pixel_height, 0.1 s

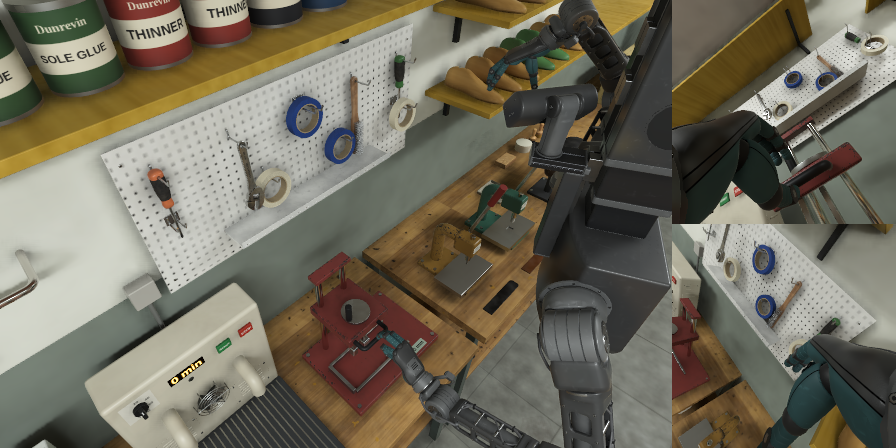R 460 551 1113, 0 100 0, -92 0 38, 96, tips 15 -12 123, 21 106 124, 4 106 125, -13 107 122. L 85 1093 666, -65 34 68, 24 94 -25, 34, tips 15 -22 124, 23 -71 125, 6 -72 125, -10 -40 66. Base. Camera 1366, -3 68 73, 100 5 0

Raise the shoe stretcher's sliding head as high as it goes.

R511088815 L382341272500500500498t500498500i500502500m500502500r500500500 B500500500
